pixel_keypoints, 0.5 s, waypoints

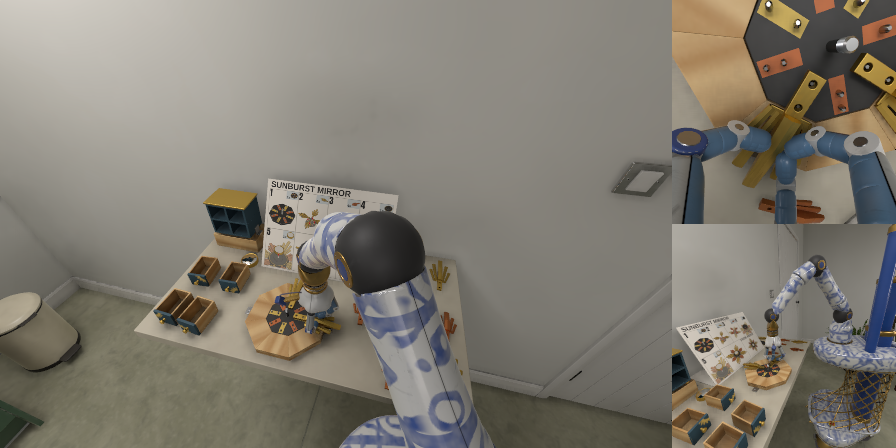R -51 264 772, 0 77 64, 28 -61 74, 9, tips 0 -21 132, 8 5 131, -5 5 129. Base. Camera 717, 0 -78 -63

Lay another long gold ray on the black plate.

R479601499478649495483632503t500498500i502501500m498501500 B500500500
